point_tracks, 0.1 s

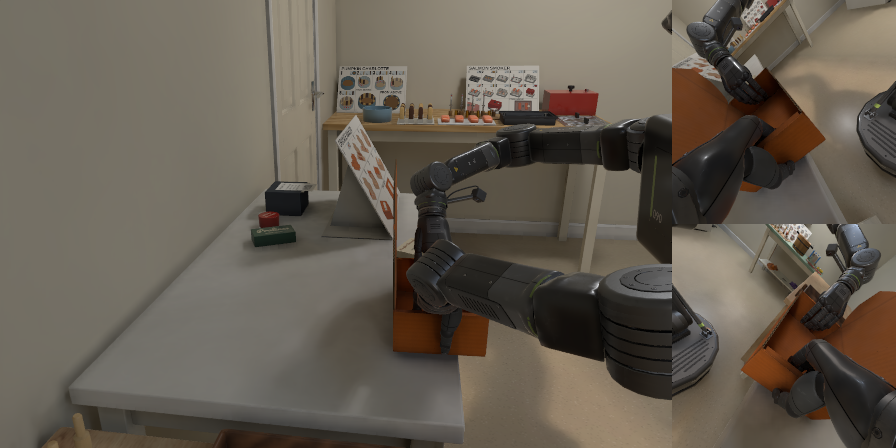R 217 123 1106, 1 96 29, -6 29 -96, 5, tips 16 31 123, 21 51 125, 4 51 124, -13 50 122, -27 51 110. L 184 203 898, 3 91 41, -20 41 -89, 4, tips 16 -37 123, 21 -57 124, 4 -56 124, -12 -56 121, -28 -58 109. Base. Camera 1330, -1 -94 -35
0: (441.5, 227.2, 1.072)
1: (437.8, 279.7, 1.118)
2: (439.3, 284.4, 1.094)
3: (0.016, 0.031, 0.123)
4: (0.021, 0.051, 0.125)
5: (0.004, 0.051, 0.124)
6: (-0.013, 0.050, 0.122)
7: (-0.027, 0.051, 0.110)
10: (447.9, 281.2, 0.849)
11: (443.5, 346.8, 0.887)
12: (443.8, 338.1, 0.909)
13: (0.016, -0.037, 0.123)
14: (0.021, -0.057, 0.124)
15: (0.004, -0.056, 0.124)
16: (-0.012, -0.056, 0.121)
17: (-0.028, -0.058, 0.109)
base: (0.000, 0.000, 0.000)

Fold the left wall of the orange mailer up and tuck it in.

0: (441.9, 227.2, 1.072)
1: (438.5, 280.2, 1.116)
2: (439.7, 283.9, 1.097)
3: (0.017, 0.047, 0.118)
4: (0.020, 0.039, 0.121)
5: (0.004, 0.045, 0.122)
6: (-0.012, 0.047, 0.120)
7: (-0.027, 0.049, 0.110)
10: (448.0, 281.4, 0.848)
11: (443.6, 346.3, 0.888)
12: (443.8, 339.1, 0.906)
13: (0.017, -0.052, 0.118)
14: (0.021, -0.048, 0.121)
15: (0.004, -0.055, 0.122)
17: (-0.028, -0.057, 0.109)
base: (0.000, 0.000, 0.001)
